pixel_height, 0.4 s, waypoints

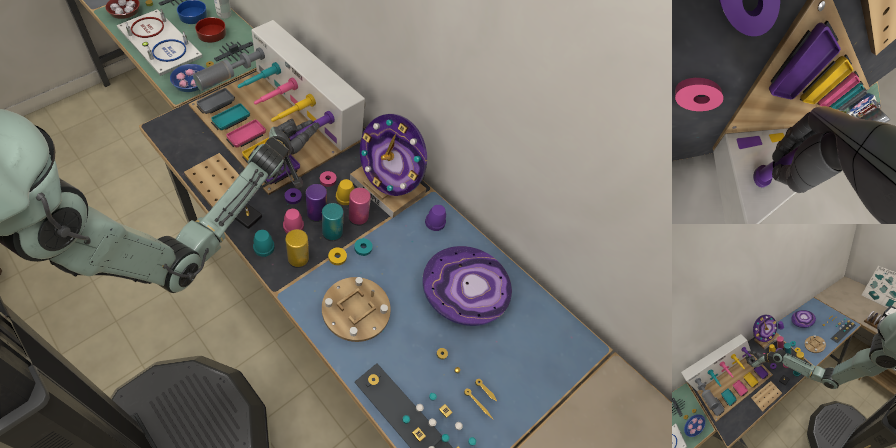R -57 1095 1087, 71 3 71, -55 65 52, 4, tips 20 43 148, 31 65 150, 9 67 150, -13 51 67. Base. Camera 1210, 1 82 57, 100 -1 0

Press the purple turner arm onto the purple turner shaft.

R310128115500500500505t500497500i501503501m500502501r500500500 B500500500
